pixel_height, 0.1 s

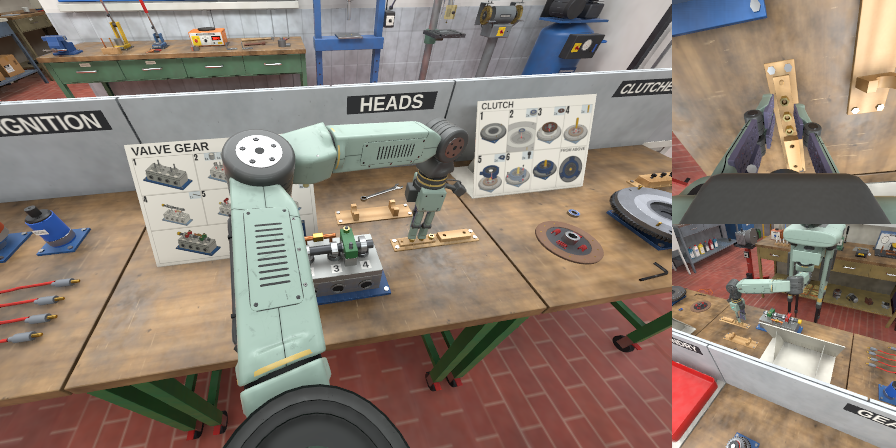R 211 482 482, 0 100 0, 0 0 100, 25. Base. Head -10 44. Camera 545, 0 69 72, 100 0 0

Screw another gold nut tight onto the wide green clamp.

R414228058 B500500500 E501500
